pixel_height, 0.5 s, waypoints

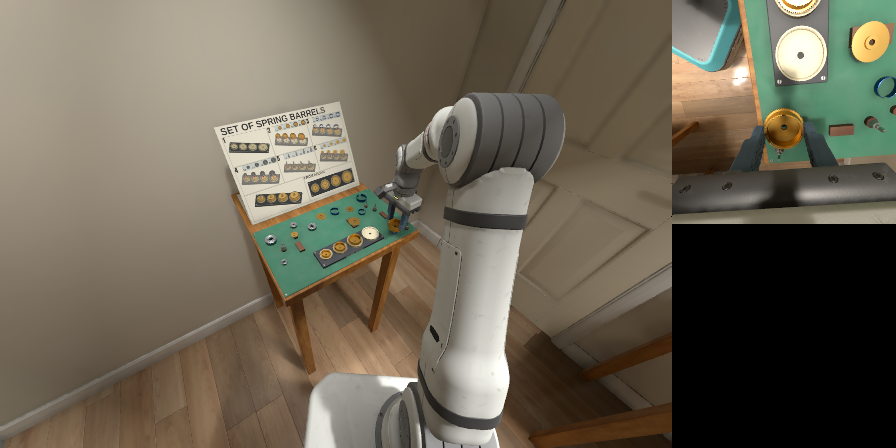R 196 543 573, 0 100 0, -53 0 85, 44. Base. Camera 595, 0 70 72, 100 0 0

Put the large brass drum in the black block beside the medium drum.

R392218065500500500486 B500500500
